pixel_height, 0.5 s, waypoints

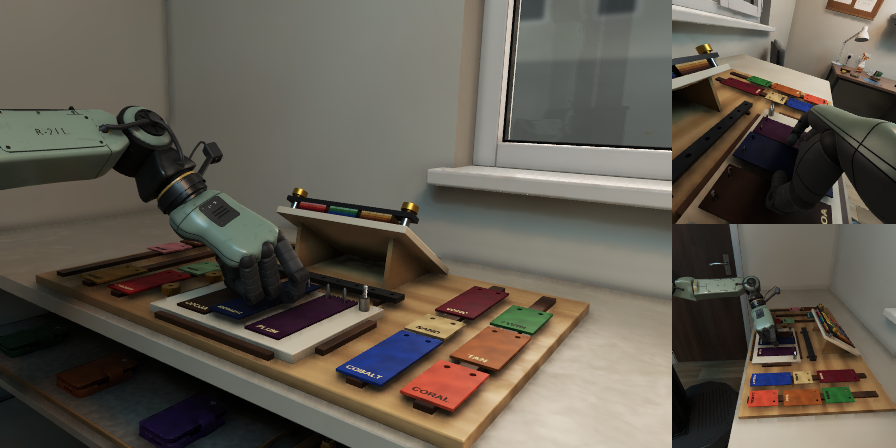R -83 243 699, 25 93 28, 80 -3 -61, 29, tips 22 24 129, 22 90 131, 8 54 78, -13 51 69. Camera 277, 0 20 98, 100 -3 0

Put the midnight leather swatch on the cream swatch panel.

R268299033500500500485t499502499i500496499m500500500r500500500
